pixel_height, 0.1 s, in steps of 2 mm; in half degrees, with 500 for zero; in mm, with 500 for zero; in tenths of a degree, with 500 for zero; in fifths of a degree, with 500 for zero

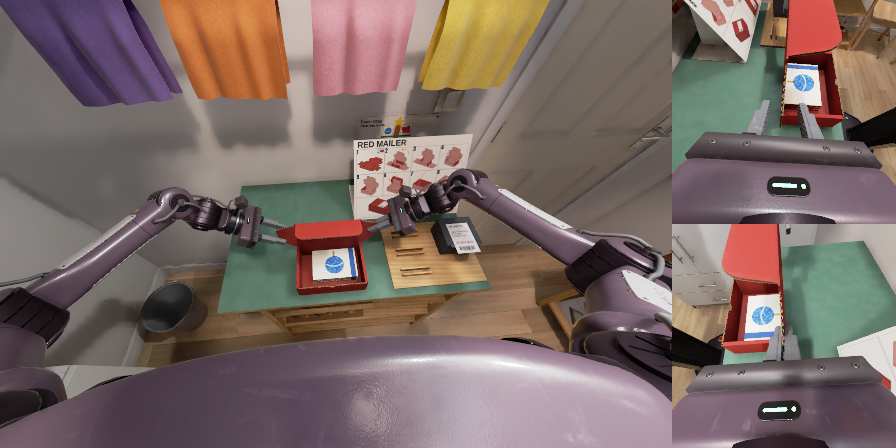R 111 582 376, -81 59 -6, -9 -3 100, 2. L -164 579 350, 81 58 8, 8 3 -100, 40. Base. Head -5 56. Camera 1587, 0 83 56, 100 0 0

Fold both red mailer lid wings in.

R371226502500500500498 L282234502500500500500 B500500500
